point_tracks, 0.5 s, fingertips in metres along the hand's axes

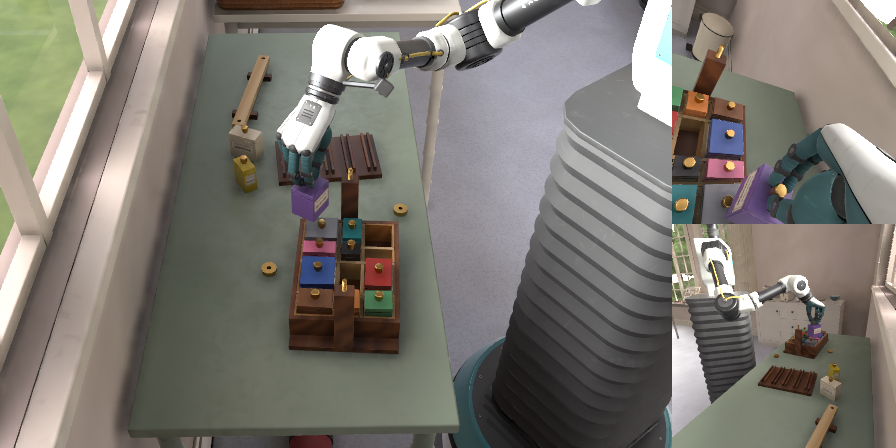R -45 -83 1287, -3 74 68, -54 56 -63, 7, tips 15 35 124, 24 57 125, 6 58 125, -10 42 58, -22 41 53. Base. Camera 1030, 0 -71 -70
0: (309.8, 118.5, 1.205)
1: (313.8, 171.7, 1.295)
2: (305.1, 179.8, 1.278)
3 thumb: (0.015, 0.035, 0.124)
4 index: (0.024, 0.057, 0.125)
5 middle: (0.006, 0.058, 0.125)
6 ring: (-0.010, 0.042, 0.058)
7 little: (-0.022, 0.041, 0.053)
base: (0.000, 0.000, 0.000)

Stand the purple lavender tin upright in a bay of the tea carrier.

0: (365.2, 125.9, 1.202)
1: (363.7, 180.0, 1.289)
2: (362.1, 187.1, 1.275)
3 thumb: (0.016, 0.042, 0.123)
4 index: (0.023, 0.053, 0.124)
5 middle: (0.006, 0.055, 0.124)
7 little: (-0.022, 0.041, 0.052)
